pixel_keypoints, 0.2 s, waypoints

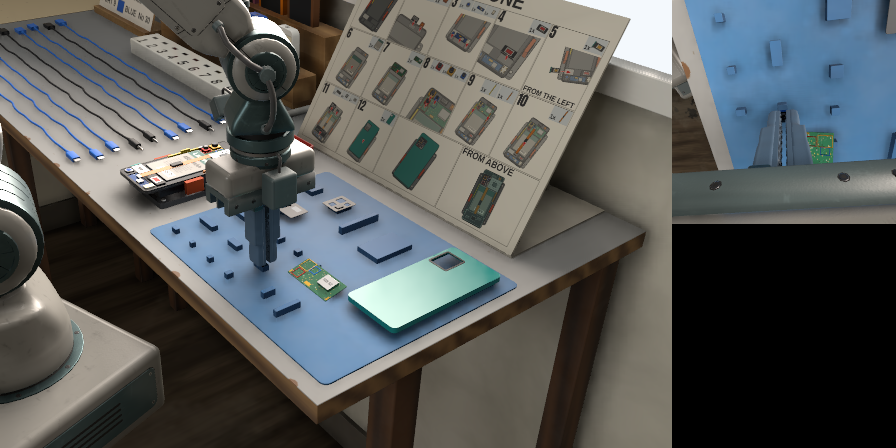R -82 31 902, -3 86 51, 79 -30 54, 4. Camera 509, 3 -86 -50

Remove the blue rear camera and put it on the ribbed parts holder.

R424390497415540495438527500
